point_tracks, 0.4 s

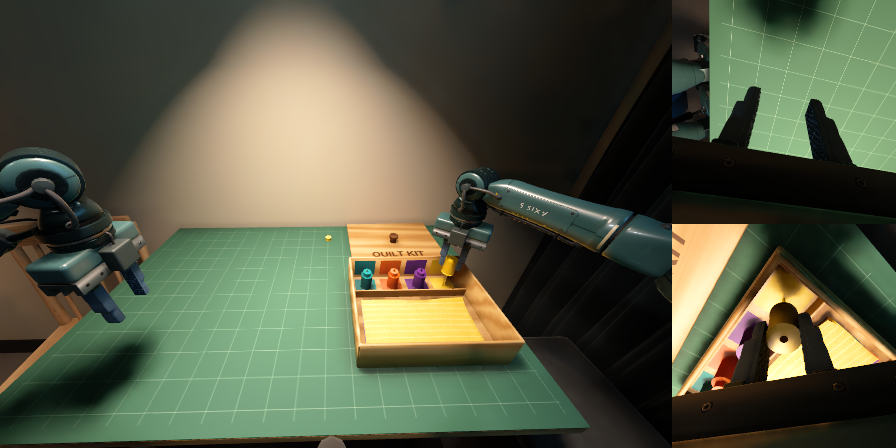R 290 97 565, 0 86 51, 80 30 -52, 27. L -340 126 366, 0 86 51, -3 -51 86, 44. Base. Head -1 31. Camera 1262, 0 -86 -52
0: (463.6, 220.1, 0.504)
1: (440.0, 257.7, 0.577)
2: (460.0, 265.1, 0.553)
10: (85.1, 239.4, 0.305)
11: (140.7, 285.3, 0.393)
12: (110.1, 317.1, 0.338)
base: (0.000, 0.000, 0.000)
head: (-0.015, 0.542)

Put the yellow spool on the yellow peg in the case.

0: (460.8, 228.2, 0.515)
1: (439.0, 264.4, 0.588)
2: (456.5, 271.2, 0.565)
